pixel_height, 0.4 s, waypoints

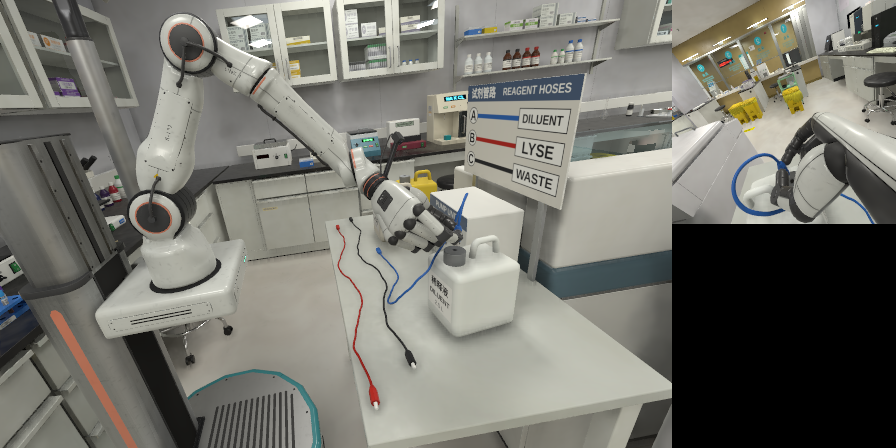R 220 280 550, 81 56 -17, -20 -1 -98, 1, tips 25 50 155, 26 81 157, 9 64 88, -14 62 79, -31 60 72. Base. Camera 495, -4 38 92, 99 11 0

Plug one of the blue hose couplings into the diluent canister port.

R457237212500500500499t501507497i501494497m500500500r500500500l501500500 B500500500
